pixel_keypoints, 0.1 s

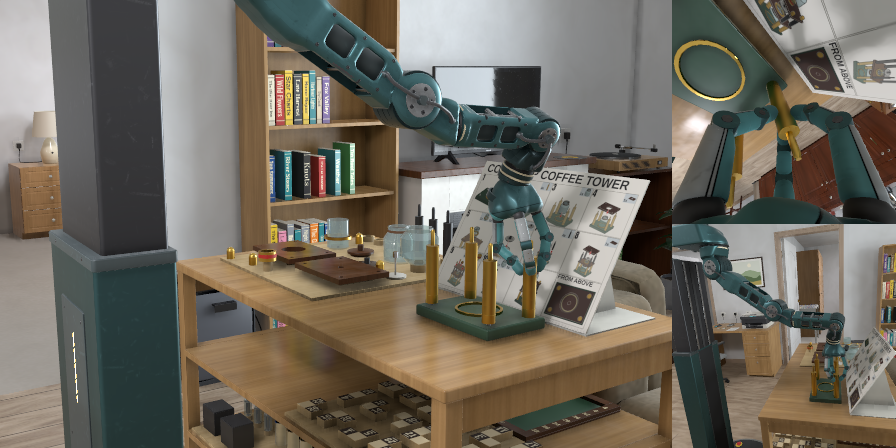R 344 75 1477, 23 97 0, 76 -18 -62, 18, tips 0 -17 151, 15 9 152, -15 9 152. Base. Camera 1273, -1 -98 -18

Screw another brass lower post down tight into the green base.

R683461506688561499695560501t500515493i480488488m520489487 B500500500
